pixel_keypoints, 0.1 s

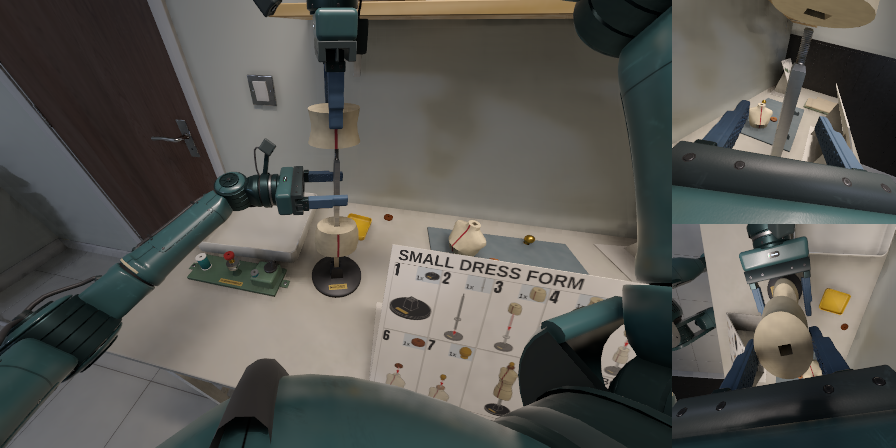R -4 -179 363, 1 75 66, -11 -66 75, 59. L 7 -75 460, 100 -5 7, 8 66 -74, 80. Base. Head -16 41. Camera 547, 0 -75 -66

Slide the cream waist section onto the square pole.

R497194523501351531496331508 L443448500
